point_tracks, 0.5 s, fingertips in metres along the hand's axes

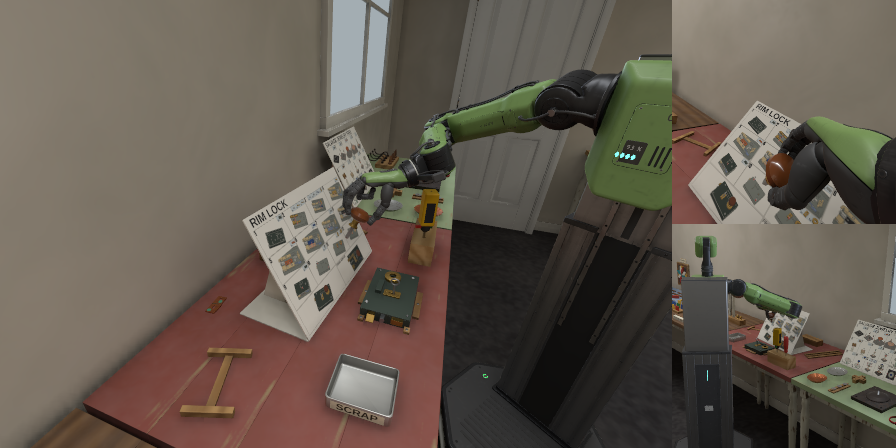R 57 -24 757, -45 87 22, -89 -44 -10, 43, tips 15 17 124, 24 75 125, 7 75 125, -10 43 55. Base. Camera 550, 3 -89 -45
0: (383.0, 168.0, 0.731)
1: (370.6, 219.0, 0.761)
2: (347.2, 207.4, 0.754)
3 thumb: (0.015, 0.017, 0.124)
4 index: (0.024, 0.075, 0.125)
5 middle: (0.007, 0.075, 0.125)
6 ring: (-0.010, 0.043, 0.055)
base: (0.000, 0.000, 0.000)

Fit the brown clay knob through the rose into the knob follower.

0: (400.9, 190.2, 0.767)
1: (394.9, 237.1, 0.806)
2: (376.8, 230.7, 0.815)
3 thumb: (0.017, 0.038, 0.120)
4 index: (0.023, 0.065, 0.123)
5 middle: (0.007, 0.066, 0.123)
